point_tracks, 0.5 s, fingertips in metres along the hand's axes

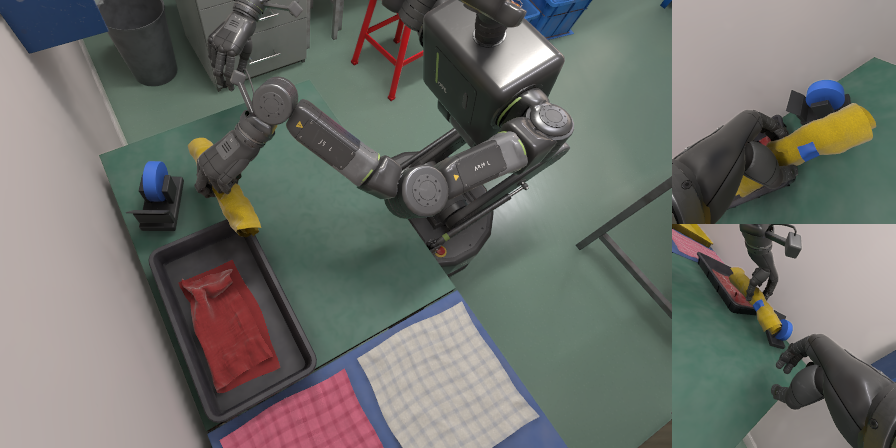R -235 -328 961, -22 69 69, -42 57 -71, 24, tips 15 27 125, 24 66 126, 7 66 125, -10 40 66, -22 39 60. L -229 -79 841, -17 51 84, 81 -41 41, 31, tips 14 -21 125, 25 -66 126, 6 -68 126, -10 -43 56, -22 -42 51. Base. Camera 1644, 7 -45 -89
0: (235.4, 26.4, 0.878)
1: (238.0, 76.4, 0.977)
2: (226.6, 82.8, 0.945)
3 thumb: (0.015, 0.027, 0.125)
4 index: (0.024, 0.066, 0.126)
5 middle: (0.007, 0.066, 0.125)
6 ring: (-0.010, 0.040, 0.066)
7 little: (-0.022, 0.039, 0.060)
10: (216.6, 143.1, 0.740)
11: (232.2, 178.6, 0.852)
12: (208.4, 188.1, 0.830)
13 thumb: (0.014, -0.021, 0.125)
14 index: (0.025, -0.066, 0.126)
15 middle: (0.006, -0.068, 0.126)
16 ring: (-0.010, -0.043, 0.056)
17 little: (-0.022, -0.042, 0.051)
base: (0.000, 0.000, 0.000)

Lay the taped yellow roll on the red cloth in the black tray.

0: (235.5, 26.5, 0.878)
1: (238.2, 76.5, 0.977)
2: (226.6, 82.9, 0.945)
7 little: (-0.021, 0.039, 0.059)
10: (219.6, 184.5, 0.707)
11: (228.3, 218.8, 0.814)
12: (210.3, 225.6, 0.797)
13 thumb: (0.019, -0.058, 0.112)
14 index: (0.021, -0.046, 0.119)
15 middle: (0.005, -0.050, 0.118)
16 ring: (-0.010, -0.042, 0.056)
17 little: (-0.021, -0.041, 0.051)
